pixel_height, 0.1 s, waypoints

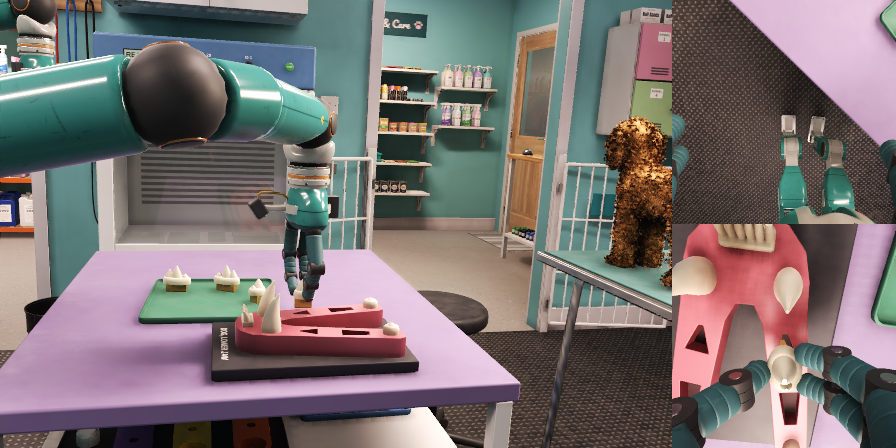R -36 246 815, 0 100 0, -36 0 93, 15, tips 0 -17 145, 12 15 147, -12 15 146. L -536 65 1073, 0 100 0, 78 0 -62, 126, tips 0 75 145, 12 -74 147, -12 -74 147. Camera 332, 1 18 98, 100 -4 0

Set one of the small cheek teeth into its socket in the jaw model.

R303287084500503500486t500513495i500489496m500490496 L040138267500500500500
